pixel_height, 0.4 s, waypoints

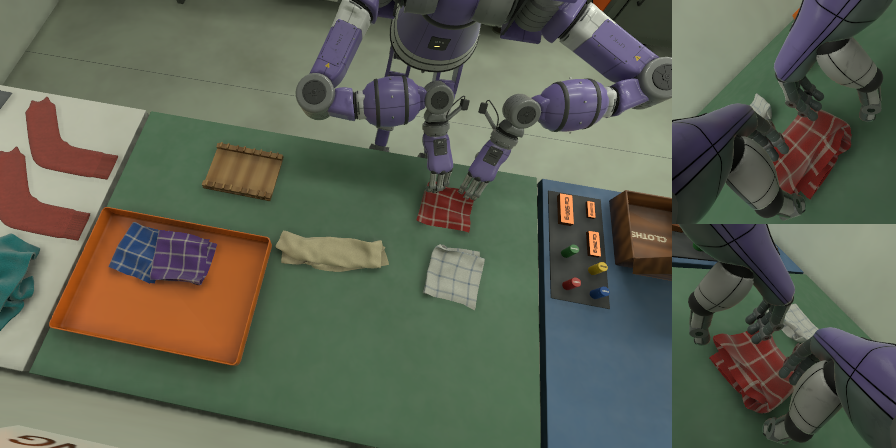R 287 905 514, -1 100 -3, 18 -3 -98, 52, tips 15 14 124, 21 80 125, 4 80 125, -12 80 122. L 382 905 495, 0 100 -3, 52 3 85, 52, tips 15 -13 125, 21 -80 125, 4 -80 125, -12 -81 122. Base. Camera 971, 2 93 38, 100 -2 0

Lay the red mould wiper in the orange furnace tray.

R429185017499500500501t500500500i500500500m500500500r500500500 L461191017499500500501t500500500i500500500m500500500r500500500 B500500500
